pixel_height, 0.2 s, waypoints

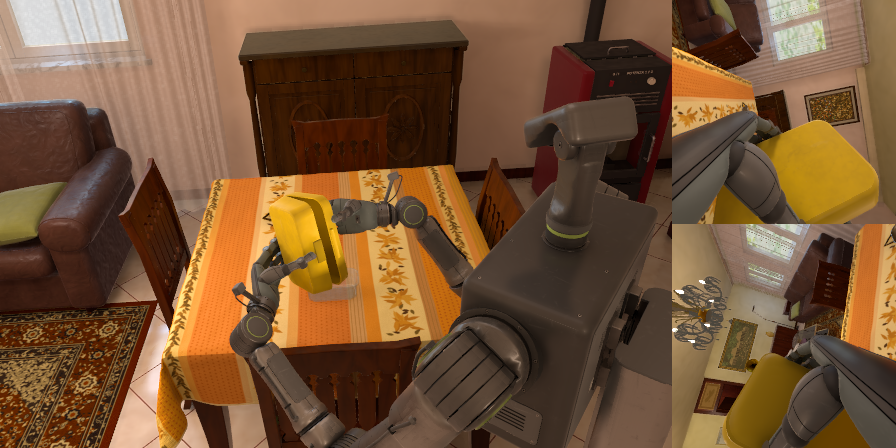R -93 734 1158, -75 -23 -62, -67 29 69, 114, tips 18 -22 142, 25 128 146, 5 130 147, -15 130 144, -33 126 121. L -142 786 1102, 71 -34 62, 56 -25 -79, 114, tips 19 25 141, 25 -127 147, 5 -127 148, -15 -128 143, -34 -128 119. Camera 1214, -3 55 84, 100 5 0

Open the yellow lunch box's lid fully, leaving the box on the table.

R315214475496480506500t492525504i499482504m501489501r501484504l500497502 L290248428502516495500t499480505i499521505m500515502r500505502l500505503
